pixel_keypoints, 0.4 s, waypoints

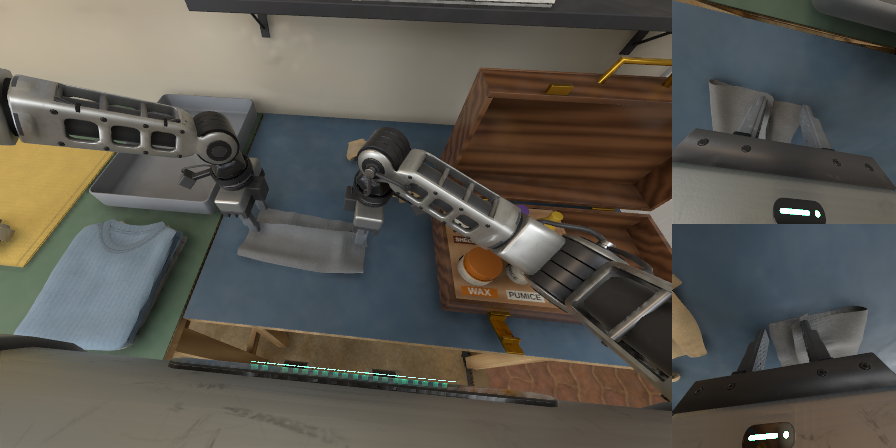R 54 9 552, -7 52 85, -15 84 -52, 46. L -171 -18 570, 7 54 84, 14 -84 53, 46. Base. Head 5 58. Camera 488, 0 -53 -85

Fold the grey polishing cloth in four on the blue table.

R536449475526483481524523479 L399427477424468479416502484 B500500500
